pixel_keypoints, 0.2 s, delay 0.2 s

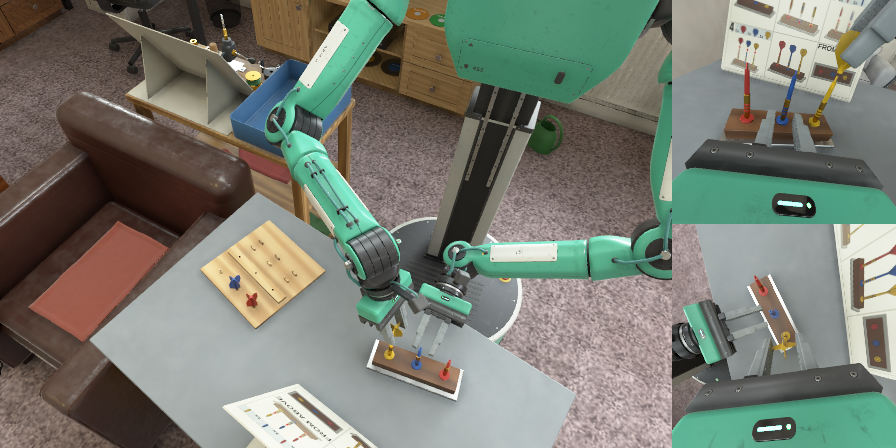R 115 205 913, 26 75 61, -62 61 -50, 33. L 186 257 992, -46 84 -30, -88 -38 29, 26. Base. Camera 1012, 0 -60 -80

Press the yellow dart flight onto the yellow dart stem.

R545597503563646500551670505 L609605500 B500500500
